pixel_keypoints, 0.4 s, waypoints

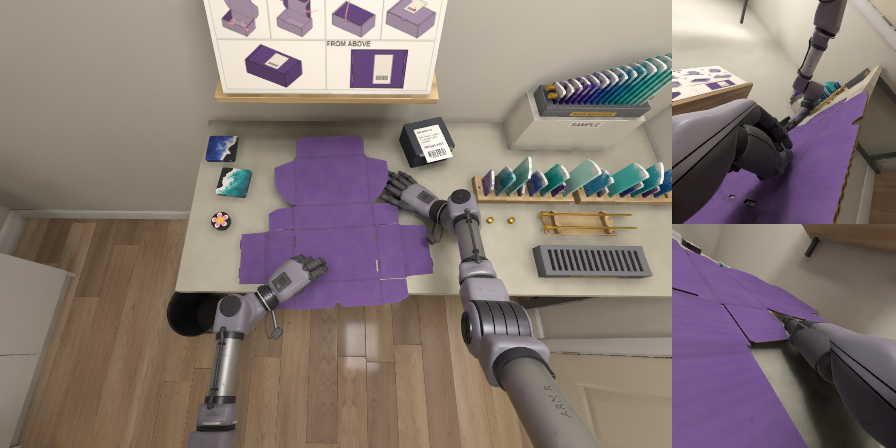R 184 -53 938, -34 14 93, -61 -78 -11, 29, tips 55 104 74, 30 142 98, 5 153 102, -20 144 98, -44 122 85. L -42 124 807, 57 -16 80, -55 66 52, 1, tips 17 -45 120, 22 -61 125, 5 -61 125, -11 -40 66, -27 -38 60. Base. Head 0 69. Camera 1661, 0 -36 -93

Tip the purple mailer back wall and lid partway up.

R583458495565482496554460494t499500501i500501498m500500500r500500500l500500500 L454592508479578517489561497t496533506i500500500m500499500r500500500l500500499 B500500501
